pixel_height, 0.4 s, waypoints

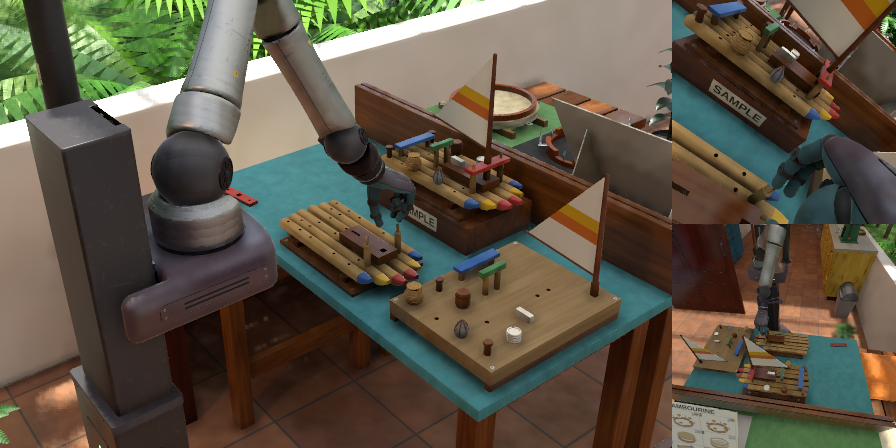R 81 844 1465, -1 100 2, 81 -1 59, 28, tips 15 26 124, 24 68 126, 6 69 125, -10 40 66, -21 39 59. Base. Camera 986, -1 50 86, 100 3 0

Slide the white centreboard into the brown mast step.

R443236150499500500492t501505498i499494498m500495498r499501499l500500500 B500500500
